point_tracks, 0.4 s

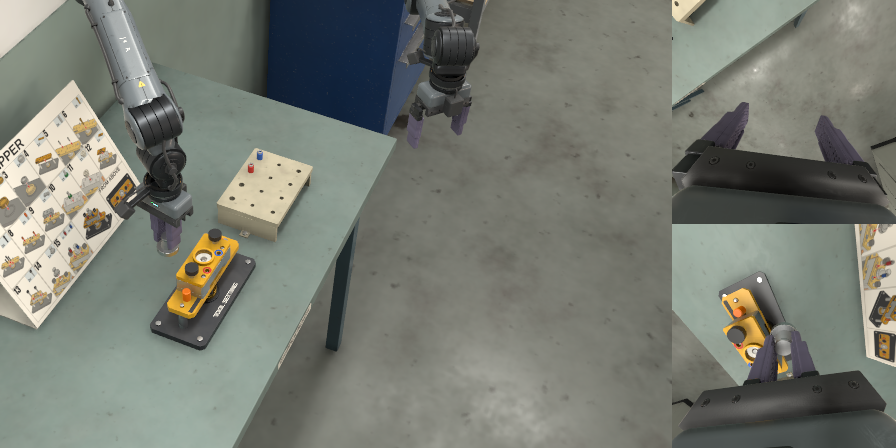R -321 25 1745, -8 69 72, -84 -44 32, 23. L 198 -181 1832, -8 69 72, 88 -29 38, 94. Base. Camera 1461, 8 -69 -72
0: (162.9, 190.7, 1.659)
1: (174.8, 240.9, 1.738)
2: (157.4, 231.0, 1.752)
10: (444.4, 84.0, 1.746)
11: (457.8, 125.1, 1.854)
12: (410.0, 139.4, 1.810)
base: (0.000, 0.000, 0.000)

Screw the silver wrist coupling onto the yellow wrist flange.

0: (185.9, 183.9, 1.643)
1: (192.9, 231.4, 1.727)
2: (182.8, 228.5, 1.730)
10: (444.4, 83.8, 1.746)
11: (457.9, 125.0, 1.853)
12: (410.1, 139.3, 1.810)
